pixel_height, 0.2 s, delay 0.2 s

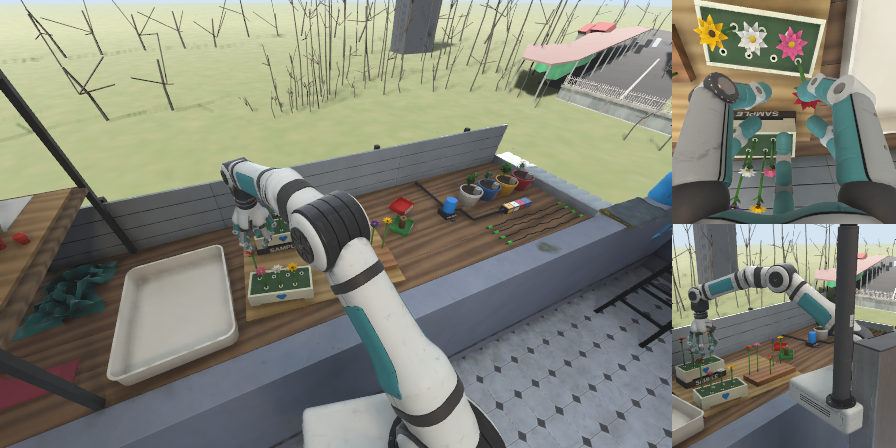R -256 604 593, 0 100 0, -79 0 61, 50, tips 0 -33 147, 32 -10 147, 20 27 147, -20 27 146, -31 -11 146. Base. Camera 864, 0 67 74, 100 0 0

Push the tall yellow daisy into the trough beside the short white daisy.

R285231268500504500499t500500500i501500499m500500500r500500500l500500500 B500500500
